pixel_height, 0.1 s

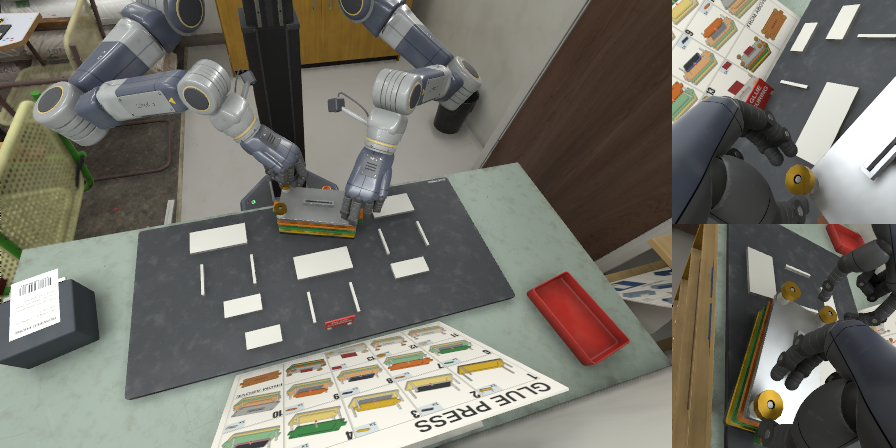R -88 530 456, 0 100 0, 97 0 -24, 34, tips 15 23 124, 24 72 126, 6 71 125, -10 40 66, -21 39 59. L 67 529 377, 0 100 0, 35 1 94, 34, tips 15 -23 124, 24 -71 125, 6 -72 126, -10 -40 66, -22 -39 60. Base. Camera 654, 4 84 54, 100 -5 0

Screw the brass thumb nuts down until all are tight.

R284180112500500500501t500499500i500500500m500501501r500500500l499500499 L353211112500500500501t500500500i500500500r500500499l501500499 B500500500
